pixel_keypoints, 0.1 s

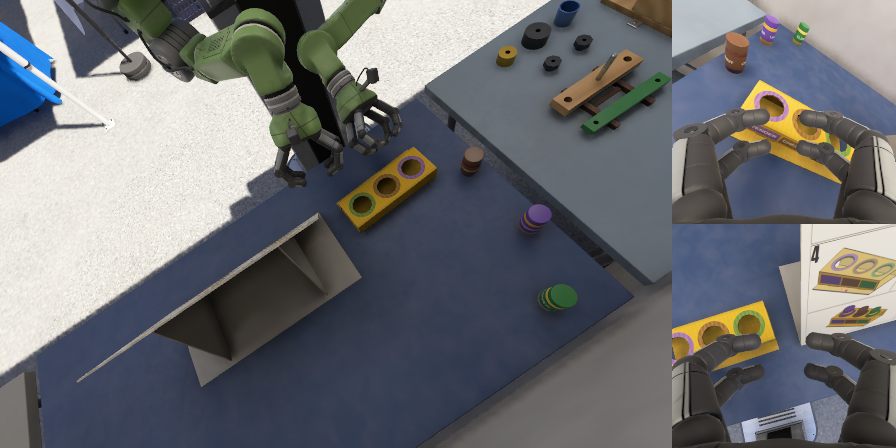R -38 -95 626, 33 74 58, -93 36 7, 42, tips 18 -29 131, 18 29 130, -18 29 131, -18 -29 131. L 113 -175 674, 62 78 6, -66 56 -50, 28, tips 18 22 131, 18 -22 131, -18 -21 131, -18 22 131. Base. Camera 655, -23 -36 -90

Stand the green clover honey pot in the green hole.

R442355526478431509449445514t500499500i500500500m500500500r500500500 L528302459557376446567364488t500511502i500488502m500488502r500512502 B500500500
